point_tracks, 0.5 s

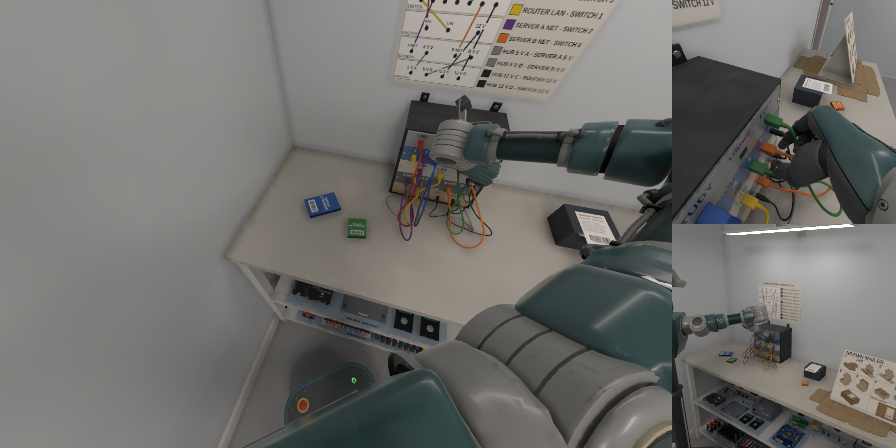R 367 -145 650, 16 8 98, 98 15 -17, 7, tips 15 31 124, 16 63 126, 6 43 74, -10 40 66, -22 39 59. Base. Camera 632, 0 -58 -82
0: (490.2, 154.2, 0.532)
1: (463.4, 169.6, 0.652)
2: (474.1, 170.7, 0.648)
3: (0.015, 0.031, 0.124)
4: (0.016, 0.063, 0.126)
5: (0.006, 0.043, 0.074)
6: (-0.010, 0.040, 0.066)
7: (-0.022, 0.039, 0.059)
base: (0.000, 0.000, 0.000)

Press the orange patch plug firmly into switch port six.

0: (490.0, 154.2, 0.532)
1: (464.8, 169.8, 0.652)
2: (472.5, 170.6, 0.649)
3: (0.015, 0.037, 0.124)
4: (0.016, 0.054, 0.126)
5: (0.006, 0.044, 0.074)
7: (-0.021, 0.040, 0.058)
